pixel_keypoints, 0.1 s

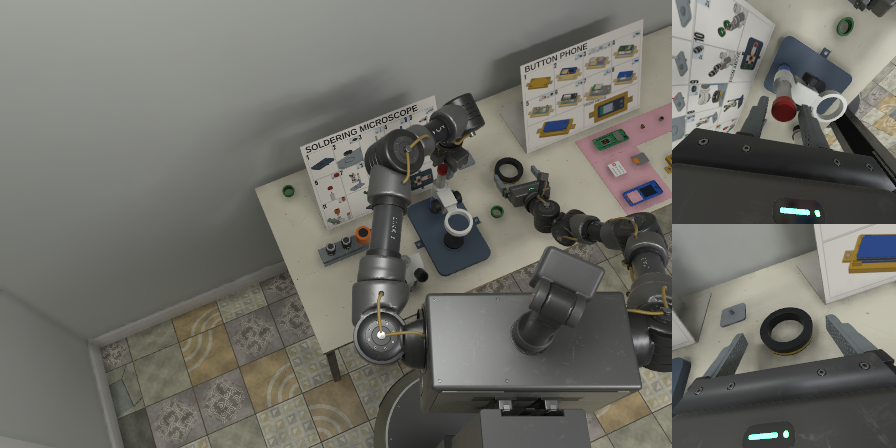R 554 -152 1880, -21 -63 75, 97 -25 6, 110. L 293 -151 1665, 5 44 90, 62 69 -37, 43. Base. Camera 1704, -6 -43 -90

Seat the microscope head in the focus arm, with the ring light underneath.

R691458512653432511695416512 L611380500 B500500500
